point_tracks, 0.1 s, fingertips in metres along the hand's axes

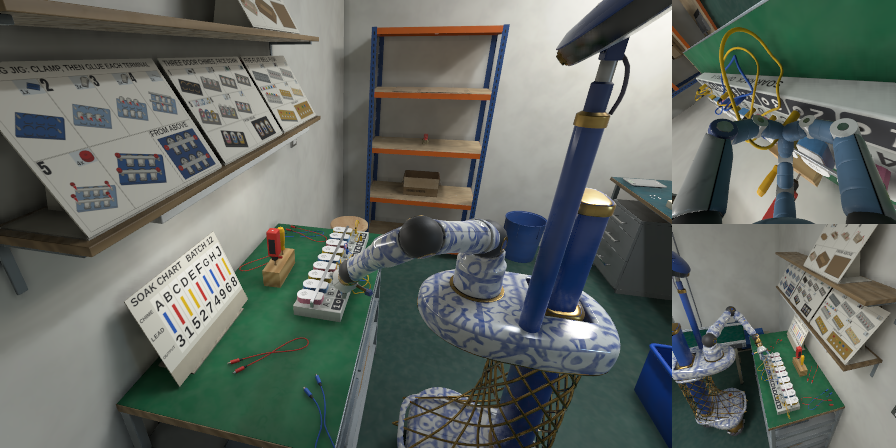R 24 220 1302, -8 31 95, -87 44 -22, 1, tips 0 -9 133, 6 3 130, -7 6 134. Base. Camera 837, 0 -90 -43
0: (345.1, 277.5, 1.189)
1: (343.9, 281.6, 1.305)
2: (339.0, 284.3, 1.300)
3 thumb: (0.000, -0.009, 0.133)
4 index: (0.006, 0.003, 0.130)
5 middle: (-0.007, 0.006, 0.134)
base: (0.000, 0.000, 0.000)

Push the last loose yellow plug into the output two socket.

0: (344.9, 279.2, 1.192)
1: (343.8, 283.3, 1.308)
2: (339.1, 285.9, 1.303)
3 thumb: (0.000, 0.000, 0.128)
4 index: (0.002, 0.001, 0.126)
5 middle: (0.003, -0.002, 0.125)
